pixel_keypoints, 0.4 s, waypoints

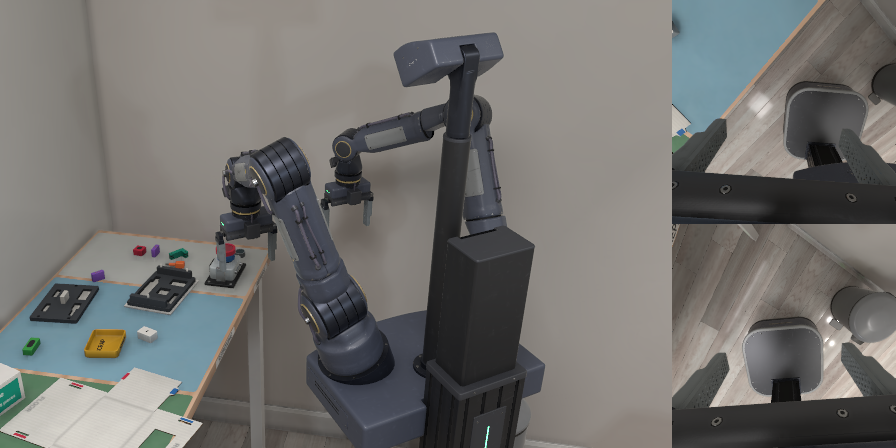R 27 2 1976, -3 89 45, 88 -19 43, 110. L -205 84 1761, -3 89 45, 88 -19 43, 110. Base. Camera 1089, 3 -89 -45

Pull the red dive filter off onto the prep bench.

R512437499 L411483499 B512504514
